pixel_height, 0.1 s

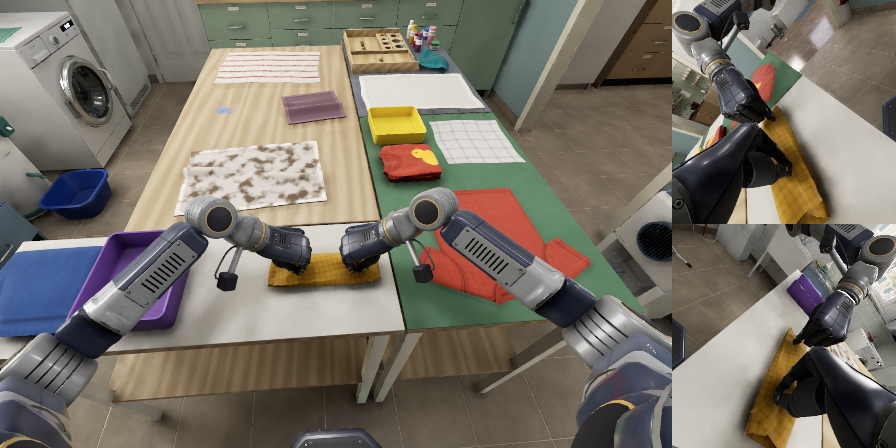R 45 578 361, -4 99 15, -100 -3 -5, 0, tips 15 38 125, 17 52 126, 7 45 63, -10 43 56, -22 42 51. L -87 577 355, 2 99 15, -100 3 -4, 0, tips 12 -44 125, 17 -51 126, 6 -46 63, -10 -43 56, -22 -42 51. Base. Camera 620, 0 76 65, 100 0 0

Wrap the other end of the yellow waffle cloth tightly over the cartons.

R355267042t503531485i506470484m500499501r500500500l501499501 L295269044500500501501t506472487i505528485m500500500r500500500l501500500
